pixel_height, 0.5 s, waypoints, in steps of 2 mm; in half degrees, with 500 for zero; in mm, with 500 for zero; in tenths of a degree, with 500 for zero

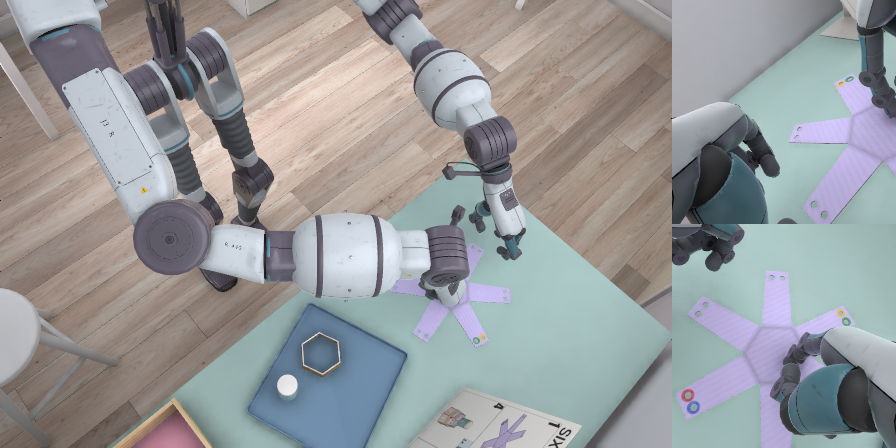R 237 1076 446, -40 82 40, 72 55 -42, 0, tips 44 96 117, 41 139 146, 7 50 80. L 415 1095 550, 3 100 -5, -54 6 84, 29, tips 24 -24 133, 25 -92 135, 8 -54 93. Base. Camera 1932, 5 88 47, 100 -6 0

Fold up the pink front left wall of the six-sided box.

R416278426500500501500t500501500i499498503m500500500 L490240418500500500499t500500500i499500500m500500500 B500500500
